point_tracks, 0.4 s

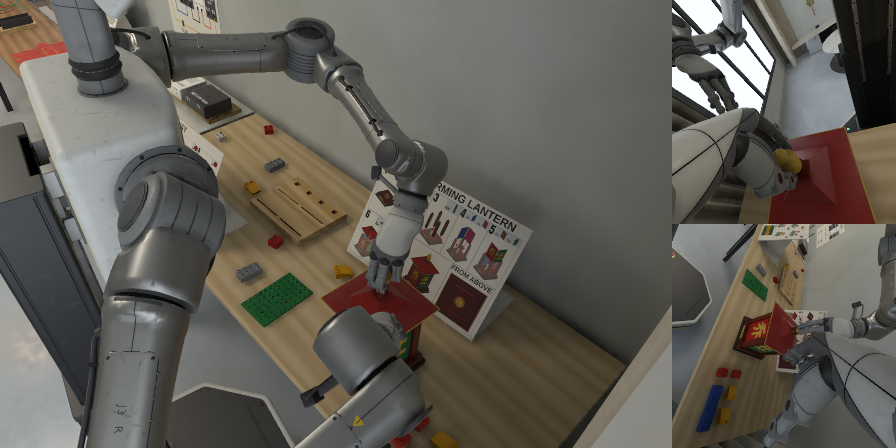R 93 227 793, 51 67 54, -17 -54 83, 104, tips 9 -10 133, 25 112 135, 7 113 135, -11 113 131. L 93 103 1015, 0 75 67, 44 -60 67, 26, tips 15 -29 134, 25 -72 135, 7 -69 135, -10 -44 66. Base. Camera 1031, 1 -74 -67
0: (357.6, 327.7, 0.728)
1: (407.5, 405.2, 0.742)
2: (385.8, 342.2, 0.844)
3: (0.009, -0.010, 0.133)
4: (0.025, 0.112, 0.135)
5: (0.007, 0.113, 0.135)
6: (-0.011, 0.113, 0.131)
10: (387.2, 230.6, 0.935)
11: (387.2, 268.1, 1.030)
12: (378.3, 283.8, 1.000)
13: (0.015, -0.029, 0.134)
14: (0.025, -0.072, 0.135)
15: (0.007, -0.069, 0.135)
16: (-0.010, -0.044, 0.066)
base: (0.000, 0.000, 0.000)

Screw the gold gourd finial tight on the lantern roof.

0: (357.3, 329.0, 0.728)
1: (407.2, 406.5, 0.742)
2: (385.5, 343.3, 0.844)
10: (387.4, 231.9, 0.933)
11: (390.1, 275.3, 1.017)
12: (375.1, 278.2, 1.011)
13: (0.016, -0.046, 0.129)
14: (0.025, -0.062, 0.133)
15: (0.007, -0.061, 0.131)
16: (-0.010, -0.045, 0.062)
